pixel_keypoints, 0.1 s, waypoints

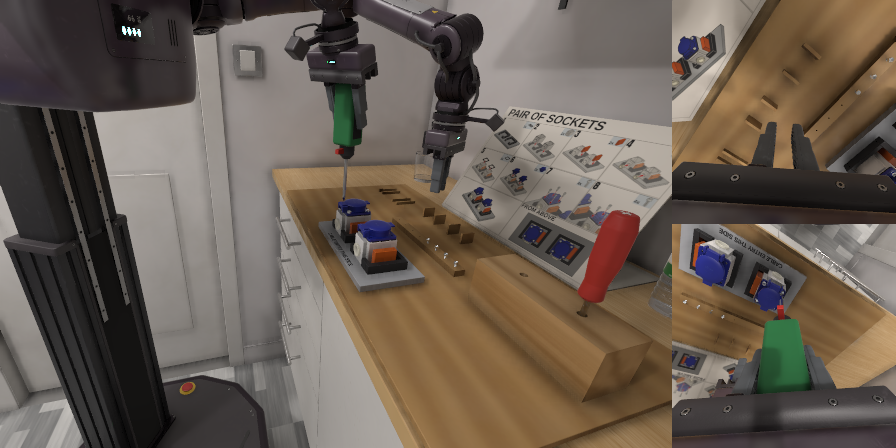R 25 -192 612, 17 76 63, -78 -29 55, 42. L 224 -84 730, -5 91 41, -62 29 -72, 17. Base. Camera 317, 5 -91 -41

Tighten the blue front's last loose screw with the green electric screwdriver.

R502237500524346505501340496 L610358500597444500604439500 B500500500
